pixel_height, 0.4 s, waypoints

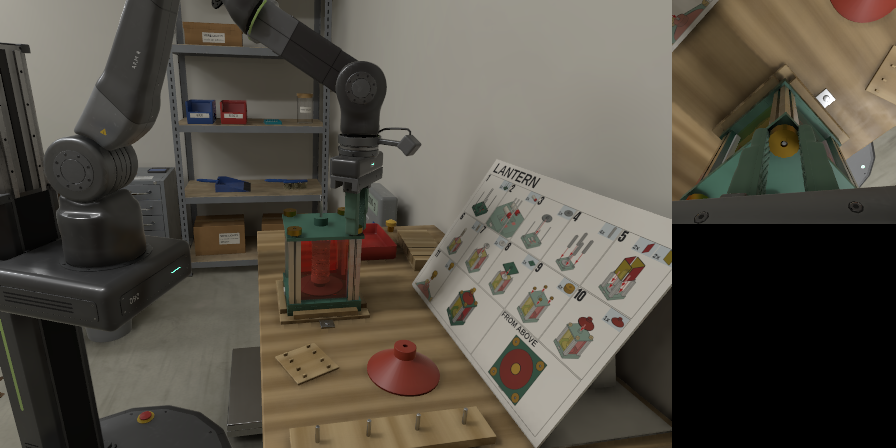R 41 237 692, 1 100 0, -44 0 -90, 22. Base. Camera 406, 1 32 95, 100 -3 0

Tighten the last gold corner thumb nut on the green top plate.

R355223170501601501478 B500500500
